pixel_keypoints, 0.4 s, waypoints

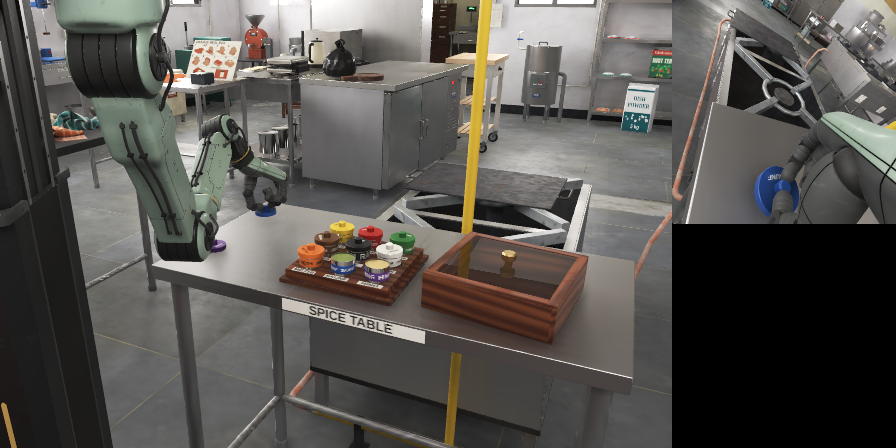R -183 -36 1563, 0 93 36, 83 -20 52, 4, tips 22 39 128, 24 70 130, 8 52 85, -13 49 75. Base. Camera 558, 0 -93 -36

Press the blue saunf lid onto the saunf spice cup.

R439396449439466452443464449t500502499i500499499m500500499r500500500 B500500500
